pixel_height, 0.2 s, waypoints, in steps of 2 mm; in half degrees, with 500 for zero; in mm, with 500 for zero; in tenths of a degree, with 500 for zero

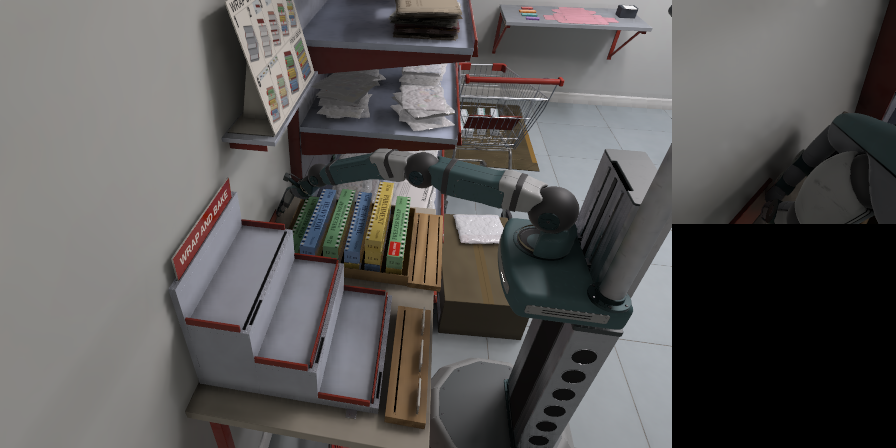R -205 965 1287, -57 76 -31, -16 27 95, 0, tips 14 39 123, 18 50 124, 7 44 68. Base. Camera 1845, 0 62 78, 100 1 0

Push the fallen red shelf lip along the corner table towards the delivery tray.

R279211440500500501500t501503499i500503501m500500500 B500500500
